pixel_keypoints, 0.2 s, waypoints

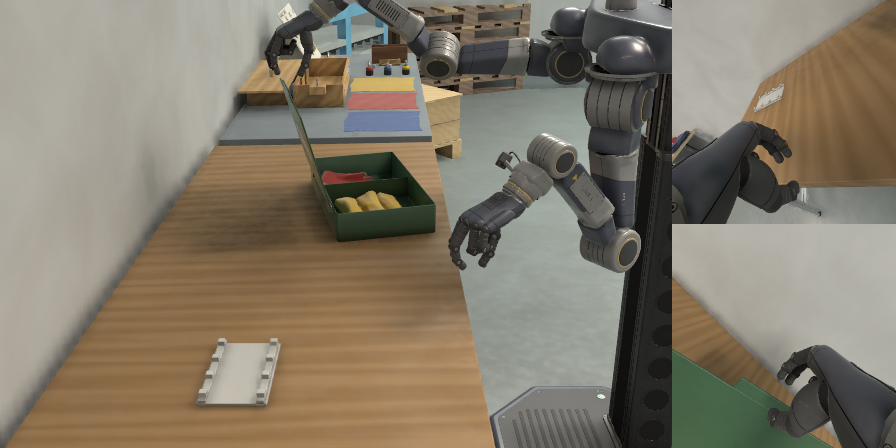R -108 -356 1774, -13 93 35, -98 -6 -20, 39, tips 15 20 124, 23 74 125, 6 74 125, -10 40 66, -21 39 59. L 250 67 1412, -13 94 32, 92 -1 38, 32, tips 15 -24 124, 24 -70 125, 7 -70 125, -10 -41 66, -22 -39 60. Base. Camera 1542, -4 -92 -38

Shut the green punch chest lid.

R454191499459272499437268500t500500500l500500500 L650466492650557493626560492t500500500i500500500m500500500r500500500l500500499 B500500500
